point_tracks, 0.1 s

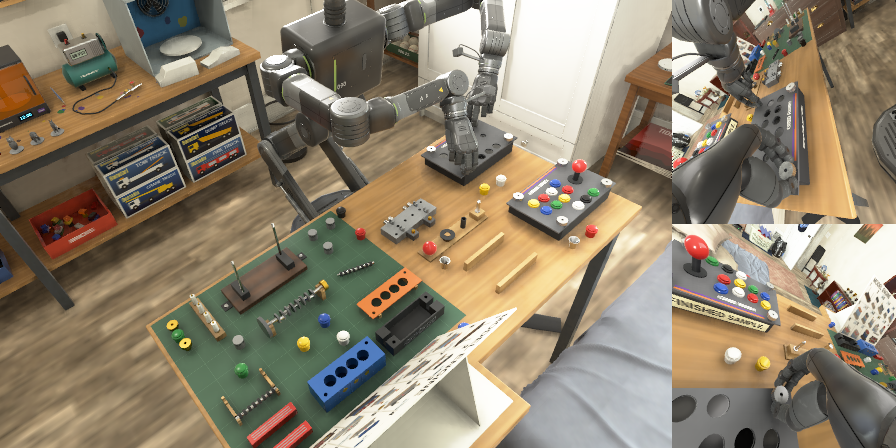R 356 -159 1350, 11 70 70, 18 68 -71, 17, tips 15 30 125, 24 62 126, 6 62 124, -10 43 56, -22 42 51. L 424 -320 1502, 10 71 70, 42 -67 62, 17, tips 16 -30 124, 24 -62 126, 6 -62 125, -10 -42 56, -22 -42 51. Base. Camera 1735, -10 -70 -70
0: (467.6, 128.8, 1.266)
1: (461.6, 161.3, 1.363)
2: (466.4, 169.3, 1.337)
3: (0.015, 0.030, 0.125)
4: (0.024, 0.062, 0.126)
5: (0.006, 0.062, 0.124)
6: (-0.010, 0.043, 0.056)
7: (-0.022, 0.042, 0.051)
10: (477.1, 83.3, 1.418)
11: (474.7, 115.6, 1.513)
12: (471.8, 122.0, 1.491)
13: (0.016, -0.030, 0.124)
14: (0.024, -0.062, 0.126)
15: (0.006, -0.062, 0.125)
16: (-0.010, -0.042, 0.056)
17: (-0.022, -0.042, 0.051)
base: (0.000, 0.000, 0.000)

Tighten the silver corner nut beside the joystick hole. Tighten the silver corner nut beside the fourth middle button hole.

0: (468.4, 129.0, 1.265)
1: (464.4, 163.0, 1.357)
2: (463.9, 167.9, 1.343)
3: (0.017, 0.048, 0.119)
4: (0.022, 0.052, 0.122)
5: (0.006, 0.058, 0.122)
6: (-0.010, 0.044, 0.055)
10: (477.7, 83.3, 1.418)
11: (475.8, 117.3, 1.507)
12: (471.5, 120.4, 1.497)
13: (0.014, -0.046, 0.119)
14: (0.022, -0.052, 0.123)
15: (0.006, -0.055, 0.123)
16: (-0.011, -0.043, 0.055)
17: (-0.021, -0.041, 0.052)
